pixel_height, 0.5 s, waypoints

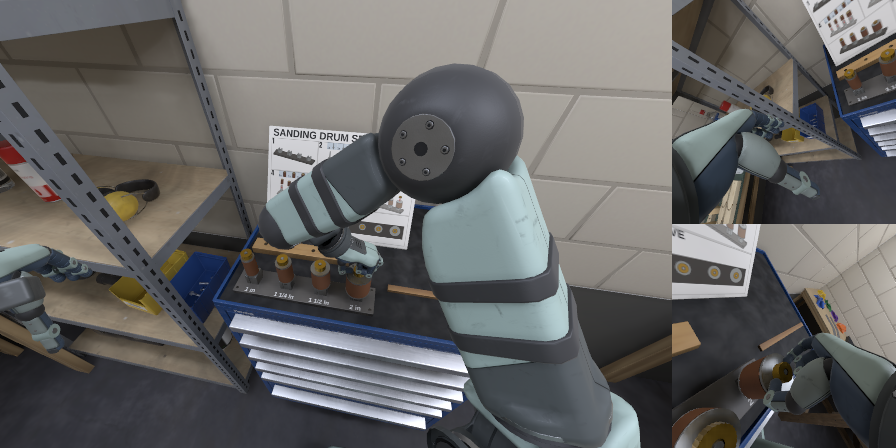R 50 446 325, 0 100 -1, 100 0 8, 15, tips 14 20 91, 14 58 92, 5 38 53, -9 35 47. L -318 276 156, 0 100 1, 39 1 -92, 81, tips 13 10 103, 18 -89 104, 3 -89 105, -11 -90 102. Base. Camera 548, 0 68 73, 100 0 0

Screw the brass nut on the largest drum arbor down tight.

R358272102500383500504t500497500i500504500m500499509r500498508 L066303272499500500500 B500500500
